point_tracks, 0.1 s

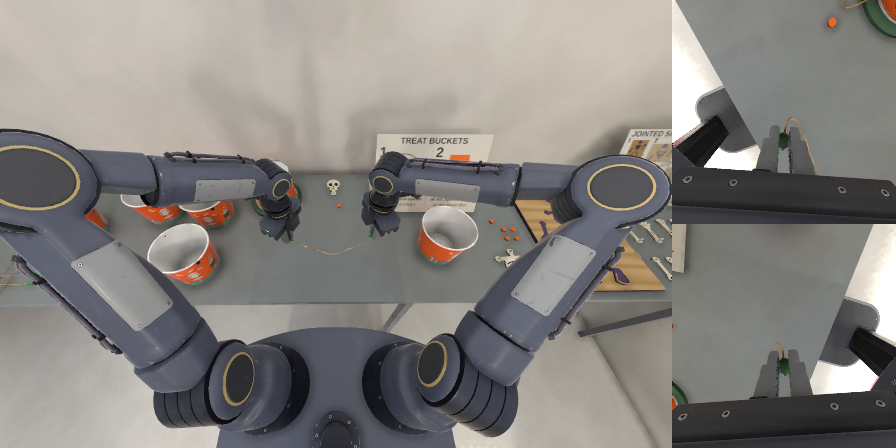R 110 26 671, 0 58 81, 36 76 -54, 10. L -139 36 678, 0 58 82, 47 -72 51, 10. Base. Head 0 54. Camera 778, 0 -58 -81
0: (380.7, 204.7, 0.573)
1: (371.7, 227.9, 0.679)
2: (376.5, 236.3, 0.663)
10: (278.3, 209.4, 0.580)
11: (289.3, 231.9, 0.686)
12: (283.3, 239.8, 0.670)
base: (0.000, 0.000, 0.000)
head: (-0.002, 0.950)

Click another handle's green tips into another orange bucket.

0: (386.4, 201.7, 0.573)
1: (377.3, 226.8, 0.676)
2: (380.5, 232.3, 0.665)
10: (282.7, 201.7, 0.573)
11: (291.7, 226.9, 0.676)
12: (288.5, 232.4, 0.665)
head: (-0.001, 0.950)
